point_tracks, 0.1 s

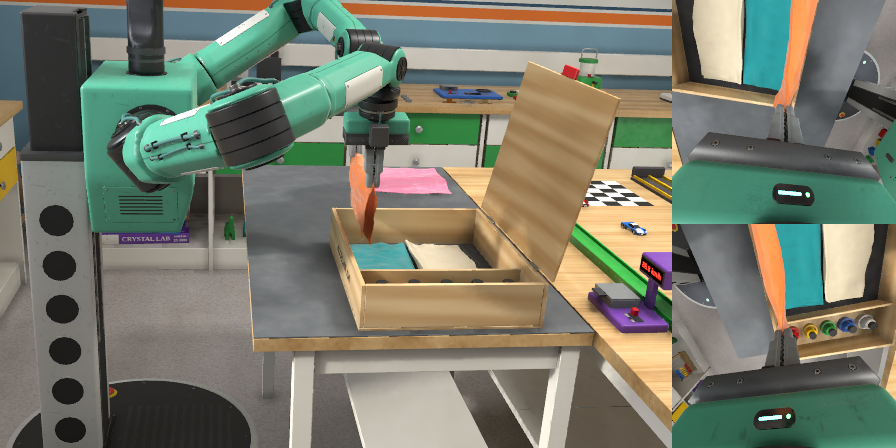R 66 -80 1463, -4 91 41, 99 -1 12, 2. L 40 -151 1673, -4 97 24, -99 0 -13, 2. Base. Camera 628, 5 -94 -33
0: (375.8, 114.5, 1.414)
1: (365.4, 178.8, 1.462)
2: (377.7, 178.8, 1.465)
10: (357.1, 91.0, 1.643)
11: (349.2, 149.7, 1.671)
12: (359.9, 149.9, 1.674)
base: (0.000, 0.000, 0.000)

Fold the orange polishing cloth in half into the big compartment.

0: (375.5, 117.8, 1.417)
1: (365.9, 181.9, 1.465)
2: (376.8, 181.9, 1.467)
10: (356.6, 94.0, 1.646)
11: (349.4, 152.6, 1.674)
12: (359.0, 152.8, 1.676)
